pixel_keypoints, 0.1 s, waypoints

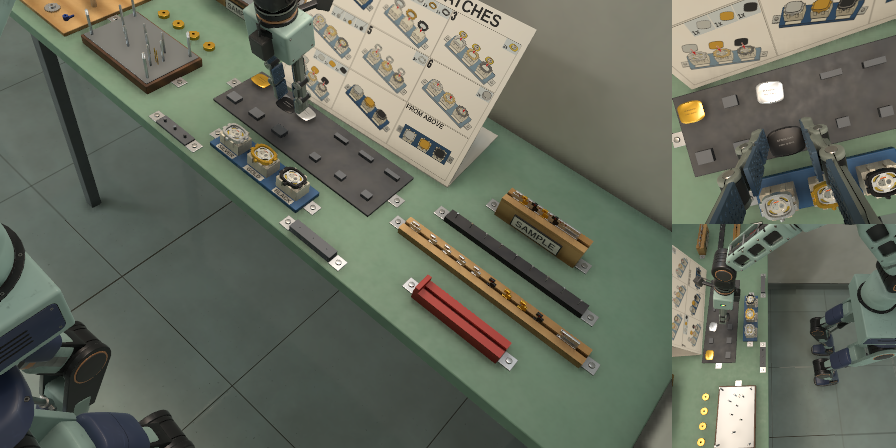R -81 -229 1063, 4 48 88, 74 58 -35, 39. Base. Camera 1616, 11 -62 -78

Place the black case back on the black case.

R450271455447334459468359460 B500500500
